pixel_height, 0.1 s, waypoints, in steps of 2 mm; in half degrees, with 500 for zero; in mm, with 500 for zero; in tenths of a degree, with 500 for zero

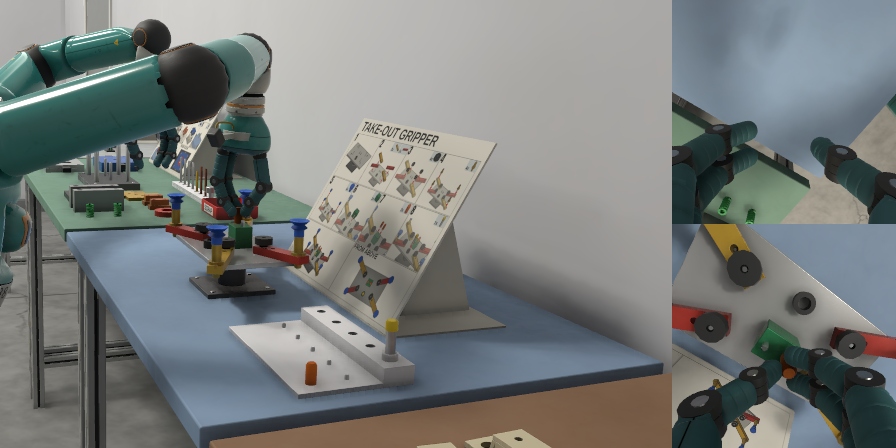R -140 237 1338, -3 100 4, -89 -4 46, 1, tips 0 -10 146, 12 8 147, -12 9 147. L -353 212 1671, 0 100 0, -57 0 -82, 41, tips 0 30 145, 12 -29 146, -12 -29 146. Base. Camera 1217, 1 19 98, 100 -5 0

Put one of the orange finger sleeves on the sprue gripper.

R240206490499500499501t500499500i500501500m500501500 L150160502500500500499t500500500i500500500m500501500 B501500500
